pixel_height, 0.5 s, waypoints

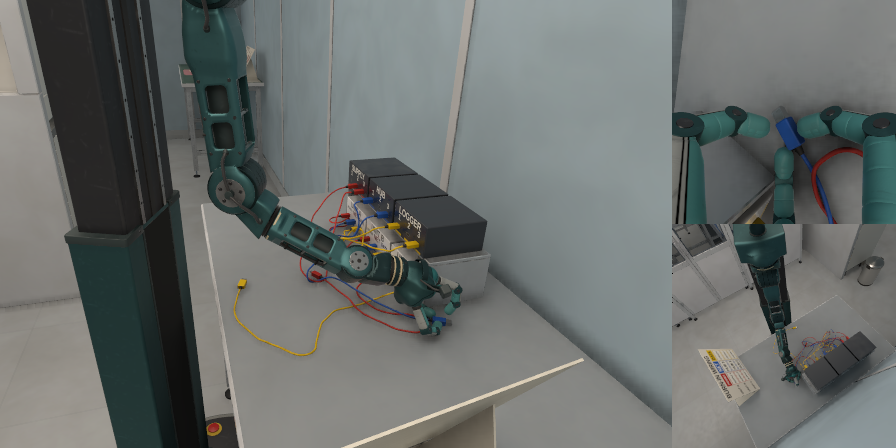R 243 586 792, 60 80 8, -79 60 -11, 28, tips 0 -23 136, 19 11 137, -19 11 136. Base. Camera 596, 1 42 91, 100 -3 0

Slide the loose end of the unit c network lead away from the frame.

R441319008500500500490t500506500i496497500m504498501 B500500500
